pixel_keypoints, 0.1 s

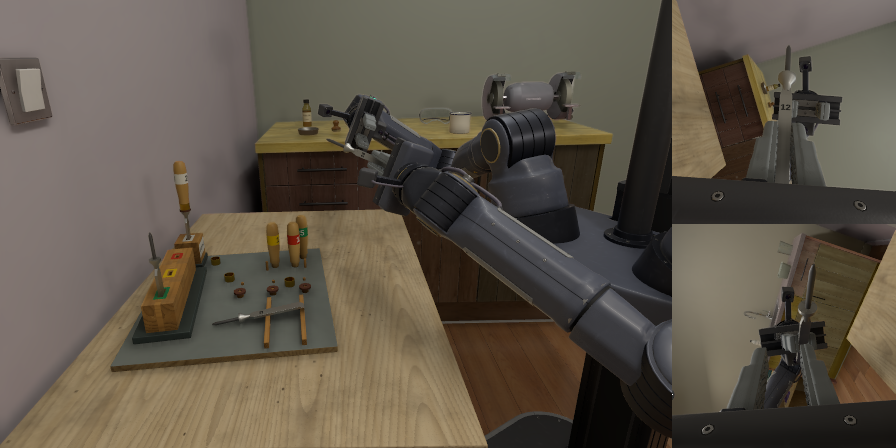R 59 -171 871, 0 41 -91, -33 86 38, 27. L 73 -111 803, -34 -38 86, 34 -90 -27, 10. Base. Camera 436, -3 -94 -35

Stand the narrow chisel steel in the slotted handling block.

R526347500 L576430501550382497544401498 B500500500
